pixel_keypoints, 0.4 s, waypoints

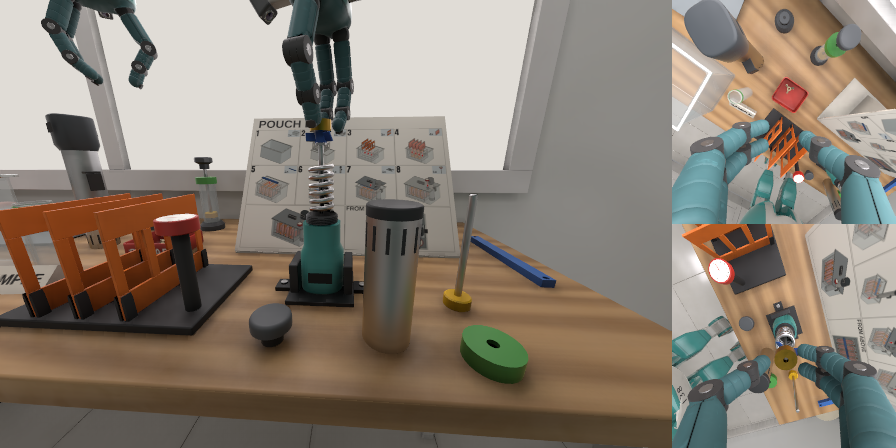R -16 -122 251, 0 97 26, 34 -24 91, 29, tips 0 -24 145, 12 23 146, -12 23 147. L -347 -235 350, 1 96 26, 85 -14 51, 32, tips 0 25 146, 12 -24 147, -12 -24 146. Base. Camera 166, 0 -97 -26

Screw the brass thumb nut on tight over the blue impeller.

R484144506499330506475343502t500500500i500500500m500500500 L255138499298279496257270502t500500499i500499500m500500500 B500500500
